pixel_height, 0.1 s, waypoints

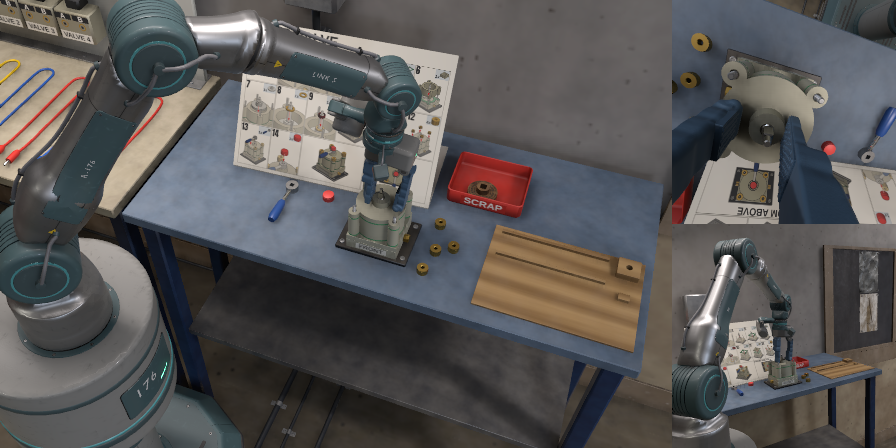R 61 944 916, -9 100 3, -93 -9 37, 41. Base. Camera 1055, -1 75 67, 100 1 0

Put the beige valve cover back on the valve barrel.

R372191118500499499500 B500500500
